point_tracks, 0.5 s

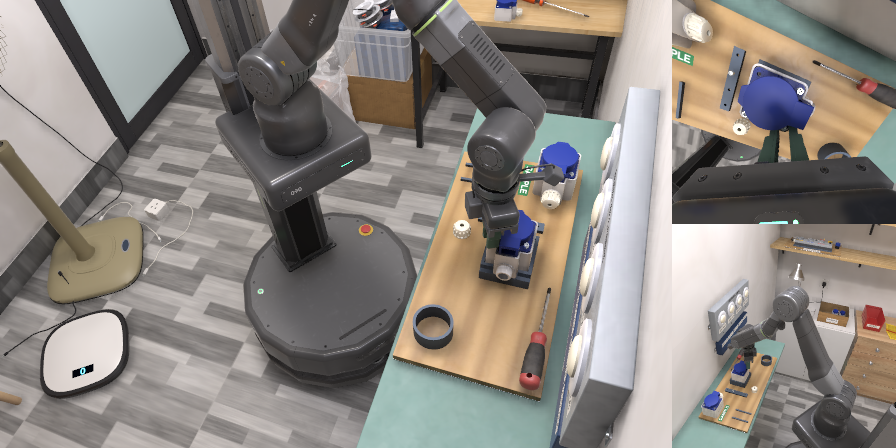R 271 22 1010, 15 62 77, 10 76 -64, 13. Base. Camera 1750, -15 -63 -77
0: (494.4, 189.9, 0.918)
1: (487.3, 228.4, 1.021)
2: (492.5, 243.1, 1.000)
base: (0.000, 0.000, 0.000)

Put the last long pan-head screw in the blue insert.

0: (496.6, 174.9, 0.894)
1: (489.2, 215.8, 0.997)
2: (494.4, 230.5, 0.976)
